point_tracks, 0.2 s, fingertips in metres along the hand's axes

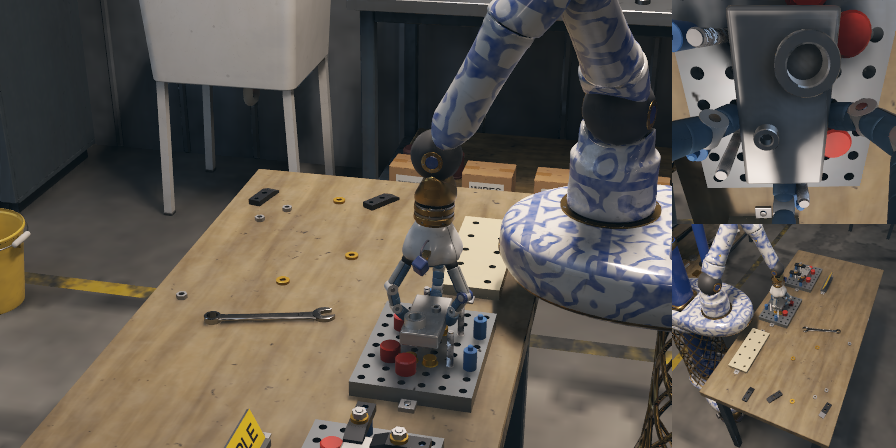R 144 131 1707, 0 92 40, -69 -29 66, 62, tips 0 -39 143, 34 19 143, -34 19 146. Base. Camera 944, -2 -90 -44
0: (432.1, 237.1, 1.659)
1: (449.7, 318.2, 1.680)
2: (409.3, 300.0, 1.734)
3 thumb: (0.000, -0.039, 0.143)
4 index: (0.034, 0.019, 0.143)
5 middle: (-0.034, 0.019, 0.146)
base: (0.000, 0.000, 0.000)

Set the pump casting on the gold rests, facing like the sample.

0: (432.1, 241.5, 1.663)
1: (445.9, 320.7, 1.688)
2: (412.9, 305.9, 1.732)
3 thumb: (0.000, -0.016, 0.134)
4 index: (0.008, -0.004, 0.129)
5 middle: (-0.017, 0.007, 0.140)
